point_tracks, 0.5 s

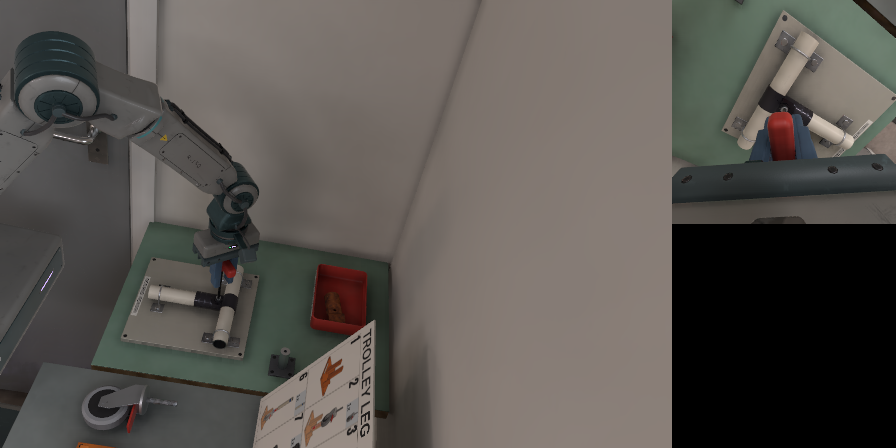R -217 103 1270, -19 73 65, -82 25 -52, 17. Base. Camera 1041, 19 -74 -65
0: (226.8, 231.4, 1.192)
1: (230.0, 274.3, 1.280)
2: (212.3, 279.9, 1.260)
base: (0.000, 0.000, 0.000)

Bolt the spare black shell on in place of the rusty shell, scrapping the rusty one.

0: (223.7, 231.6, 1.193)
1: (222.5, 280.3, 1.268)
2: (214.5, 274.8, 1.274)
